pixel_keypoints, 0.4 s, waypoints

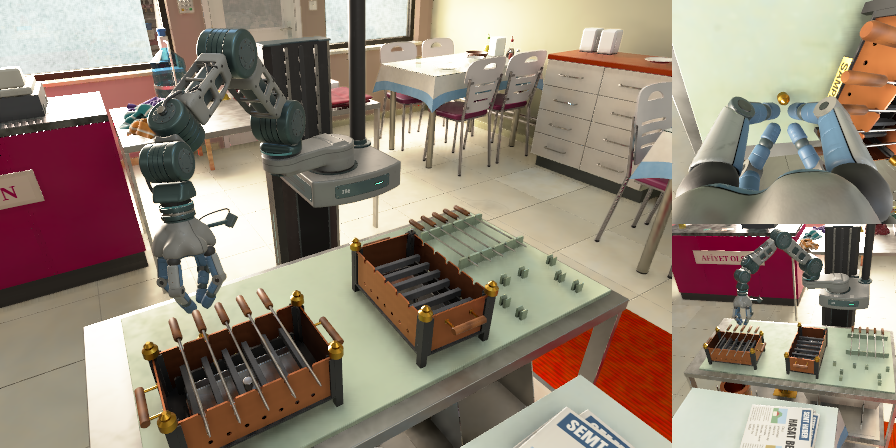R -266 144 833, 10 96 26, -14 27 -95, 22, tips 0 -20 158, 20 0 158, 0 20 157, -20 0 157. Base. Camera 623, -3 -87 -49

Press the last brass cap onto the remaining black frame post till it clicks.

R355572521370650516362664523t500500500i500500500m500500500r500500500 B500500500
